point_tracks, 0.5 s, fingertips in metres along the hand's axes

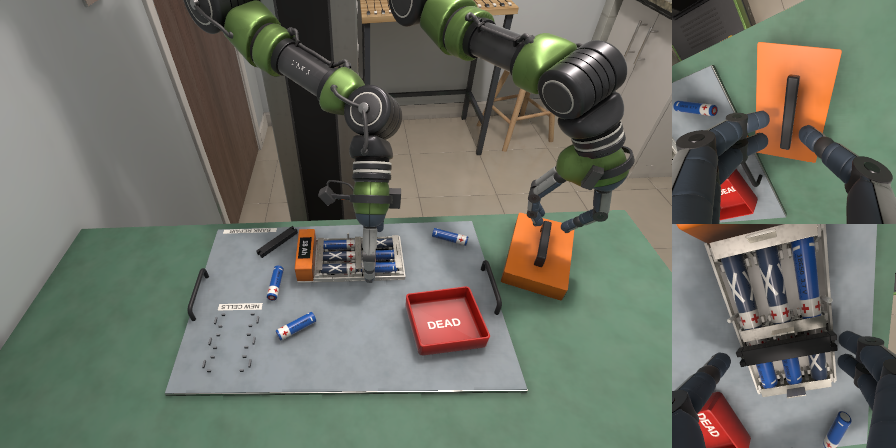R 64 42 709, 7 72 69, 12 -70 71, 101, tips 0 -60 145, 12 58 147, -12 58 146. L 362 -8 657, -7 67 74, 90 37 -25, 27, tips 0 23 146, 12 -22 146, -12 -22 146. Base. Camera 574, -6 -71 -70
0: (370.4, 195.3, 0.626)
1: (368.5, 273.3, 0.667)
2: (372.5, 223.2, 0.752)
3 thumb: (0.000, -0.060, 0.145)
4 index: (0.012, 0.058, 0.147)
5 middle: (-0.012, 0.058, 0.146)
10: (593.4, 161.3, 0.568)
11: (568.4, 223.4, 0.651)
12: (538.8, 212.9, 0.663)
13 thumb: (0.000, 0.023, 0.146)
14 index: (0.012, -0.022, 0.146)
15 middle: (-0.012, -0.022, 0.146)
base: (0.000, 0.000, 0.000)

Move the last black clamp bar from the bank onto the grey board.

0: (370.3, 195.3, 0.627)
1: (368.8, 268.0, 0.675)
2: (372.1, 227.4, 0.745)
3 thumb: (0.000, -0.047, 0.145)
4 index: (0.012, 0.047, 0.147)
5 middle: (-0.012, 0.046, 0.146)
10: (593.2, 161.3, 0.569)
11: (568.3, 223.3, 0.651)
12: (538.7, 212.9, 0.663)
